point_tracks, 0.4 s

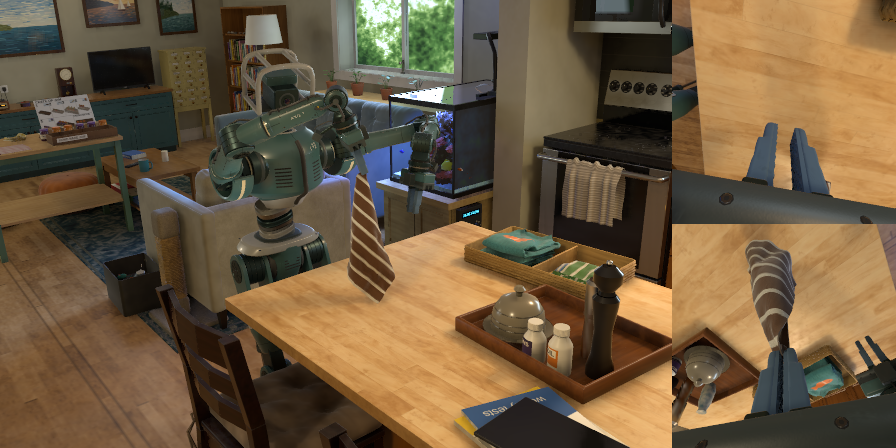R 74 -150 1829, 35 86 36, -21 -30 93, 2. L 241 -47 2092, -12 97 21, 59 24 -78, 15. Base. Camera 843, -5 -94 -33
0: (346.9, 128.3, 1.786)
1: (363.2, 169.2, 1.819)
2: (361.1, 167.4, 1.840)
10: (417.4, 170.2, 2.067)
11: (415.6, 209.3, 2.078)
12: (408.2, 206.8, 2.105)
base: (0.000, 0.000, 0.000)

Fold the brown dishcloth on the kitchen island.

0: (352.7, 111.9, 1.818)
1: (366.4, 152.8, 1.858)
2: (362.1, 151.2, 1.879)
10: (417.3, 170.2, 2.067)
11: (415.6, 209.2, 2.078)
12: (408.1, 206.8, 2.105)
